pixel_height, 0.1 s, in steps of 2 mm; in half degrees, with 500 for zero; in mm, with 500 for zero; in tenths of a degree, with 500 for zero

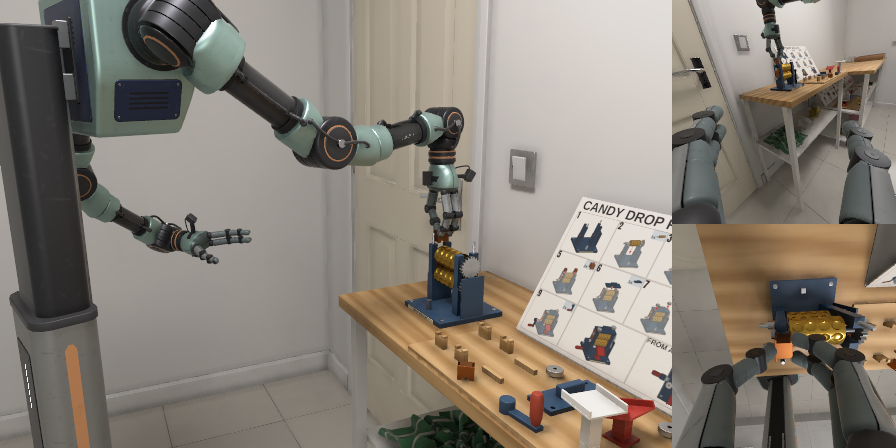R 231 312 1247, 1 100 -4, 39 -4 -92, 14, tips 0 -16 145, 12 15 146, -12 15 146. L -288 408 1464, 90 2 -43, -42 19 -89, 126, tips 0 75 145, 12 -74 147, -12 -74 147. Base. Camera 1339, 0 23 97, 100 2 0

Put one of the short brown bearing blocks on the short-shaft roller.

R440230511500500500486t500518492i500486494m500483493 L229247465 B500500500
